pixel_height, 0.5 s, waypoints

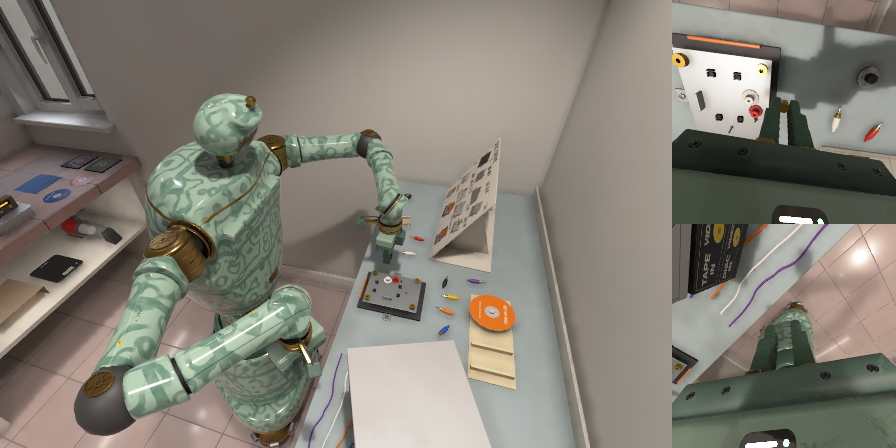R -111 723 398, 0 100 1, -74 0 -67, 18. L 119 784 789, -1 100 1, 41 0 91, 11. Base. Camera 857, -3 63 78, 100 5 0

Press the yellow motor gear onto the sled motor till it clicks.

R301368134500500500500 L401269075499488499490 B500500500
